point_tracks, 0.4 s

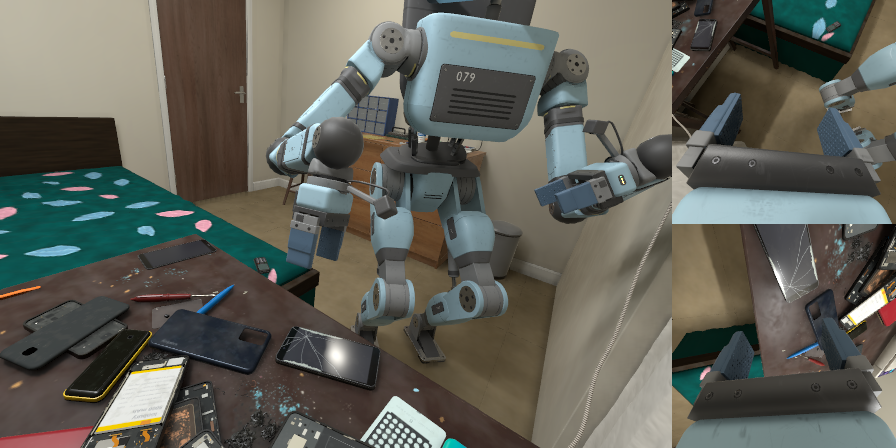R -32 47 473, -20 97 9, -39 0 -92, 85. L 422 -49 584, -86 39 32, 27 -18 95, 94. Camera 351, 10 -92 -39
0: (330.0, 177.2, 0.462)
1: (328.2, 250.1, 0.522)
2: (297.5, 256.6, 0.425)
10: (626.1, 169.8, 0.546)
11: (542.2, 194.7, 0.638)
12: (566.7, 200.8, 0.530)

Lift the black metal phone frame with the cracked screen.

0: (350.0, 230.3, 0.396)
1: (346.7, 289.5, 0.484)
2: (327.5, 329.8, 0.388)
10: (626.2, 169.9, 0.546)
11: (542.2, 194.8, 0.638)
12: (566.7, 200.9, 0.530)
